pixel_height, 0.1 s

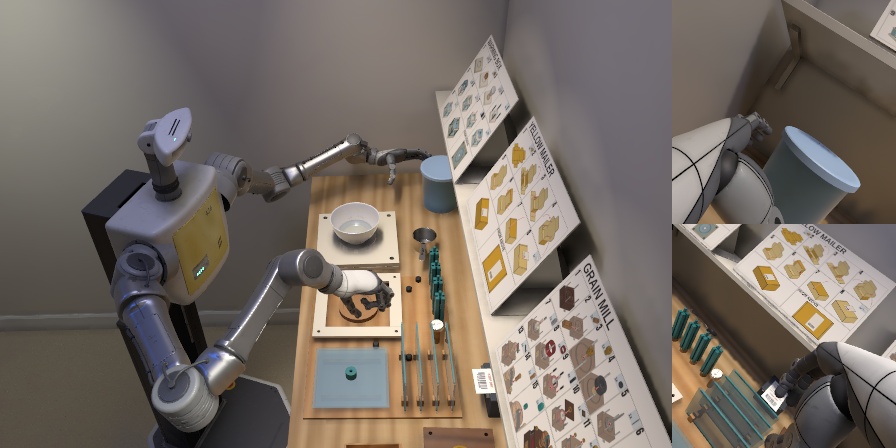R 10 1080 1022, 17 99 4, 95 -17 24, 40, tips 14 23 134, 26 79 135, 7 79 135, -11 44 71. L 195 1312 1897, 56 30 -77, -82 13 -55, 104, tips 6 39 115, 25 -142 111, 6 -142 113, -11 -143 108. Base. Camera 1432, -4 63 78, 100 6 0

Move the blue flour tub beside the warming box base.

R368307352500500500501t500501500i500500500m501499500r500500500 L421173100489494505500t500499500 B500500500
